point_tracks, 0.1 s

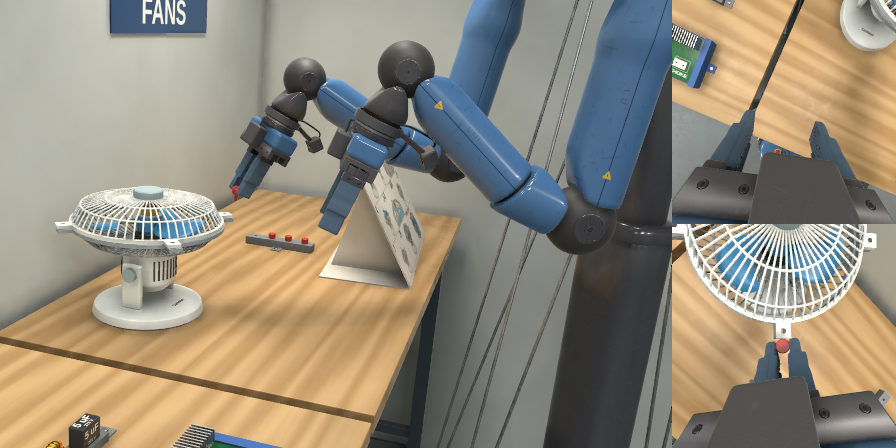R -169 -65 1324, -51 85 13, -58 -45 67, 14. L -6 -12 1028, -44 86 25, 1 -27 96, 66. Base. Camera 1376, 8 -96 -27
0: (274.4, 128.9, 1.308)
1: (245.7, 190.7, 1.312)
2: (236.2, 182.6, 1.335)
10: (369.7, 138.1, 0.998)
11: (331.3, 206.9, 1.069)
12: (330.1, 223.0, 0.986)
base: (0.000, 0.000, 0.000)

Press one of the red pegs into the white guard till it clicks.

0: (264.5, 130.9, 1.321)
1: (233.8, 190.5, 1.315)
2: (229.3, 187.4, 1.331)
10: (369.5, 138.2, 0.998)
11: (331.1, 207.0, 1.069)
12: (329.9, 223.1, 0.986)
